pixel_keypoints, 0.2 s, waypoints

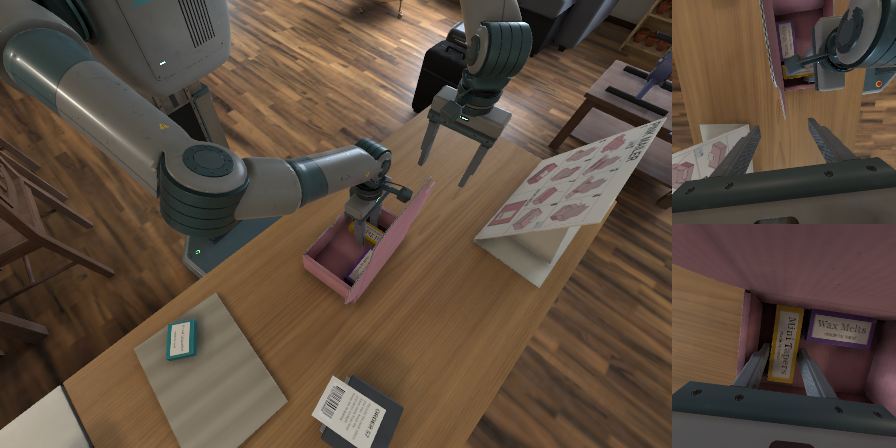R 85 20 839, 6 58 81, -62 66 -43, 53. L 234 -120 680, -2 53 85, -79 -52 31, 87. Base. Camera 740, 2 -53 -85

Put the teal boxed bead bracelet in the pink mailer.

R533453458540485464524513463 L625352500584400500628435500 B500500500
